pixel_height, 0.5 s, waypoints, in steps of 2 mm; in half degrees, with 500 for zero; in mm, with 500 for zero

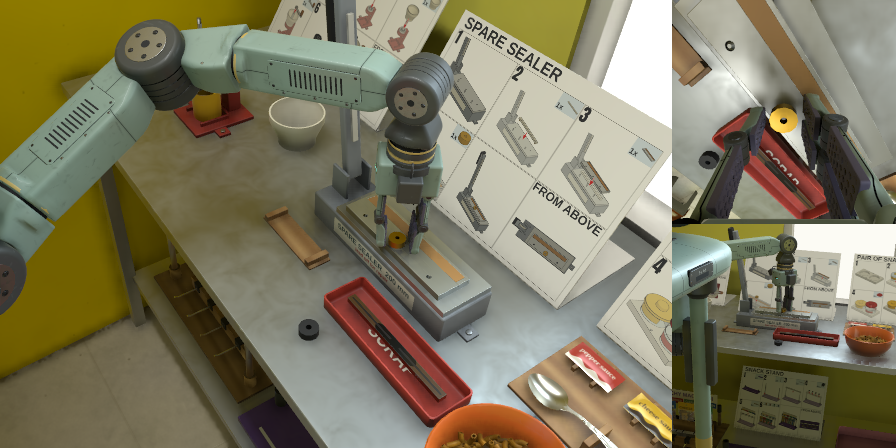R 125 700 722, 0 100 0, 100 0 -1, 34. Camera 1574, 3 69 73, 100 -5 0

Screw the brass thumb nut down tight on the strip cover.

R397233438500417500479
